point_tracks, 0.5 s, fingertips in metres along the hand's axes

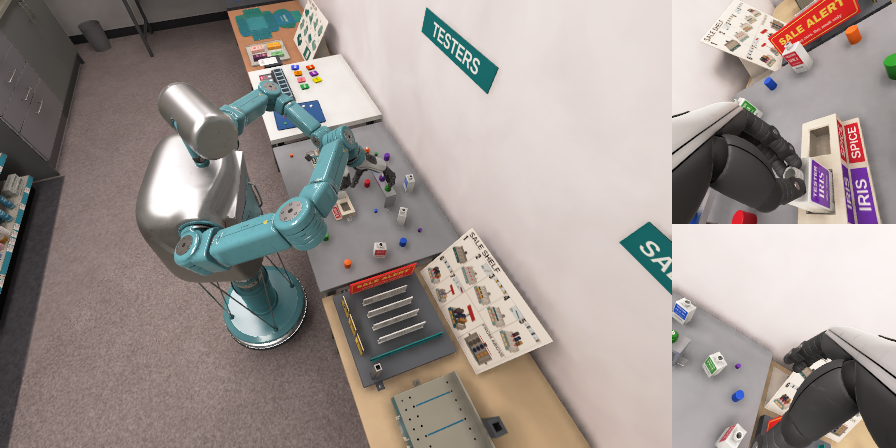R 114 -132 1008, 2 56 83, 100 -8 3, 96, tips 15 -12 123, 21 106 124, 4 106 125. L 18 -167 1345, 2 59 80, -76 -51 40, 9, tips 16 -34 124, 24 -57 125, 6 -59 125. Base. Camera 1114, -2 -56 -83
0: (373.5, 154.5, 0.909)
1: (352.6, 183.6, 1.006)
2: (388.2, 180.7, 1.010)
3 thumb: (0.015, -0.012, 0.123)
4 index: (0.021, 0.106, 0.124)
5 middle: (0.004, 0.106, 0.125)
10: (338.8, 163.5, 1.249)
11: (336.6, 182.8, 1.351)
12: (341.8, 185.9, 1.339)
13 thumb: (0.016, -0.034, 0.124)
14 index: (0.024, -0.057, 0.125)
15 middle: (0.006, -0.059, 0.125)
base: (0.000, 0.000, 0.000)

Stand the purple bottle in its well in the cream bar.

0: (373.4, 154.4, 0.909)
1: (352.5, 183.5, 1.006)
2: (388.1, 180.6, 1.010)
10: (338.8, 164.3, 1.252)
11: (337.4, 183.9, 1.352)
12: (340.9, 186.0, 1.344)
13 thumb: (0.017, -0.038, 0.123)
14 index: (0.024, -0.054, 0.125)
15 middle: (0.006, -0.056, 0.124)
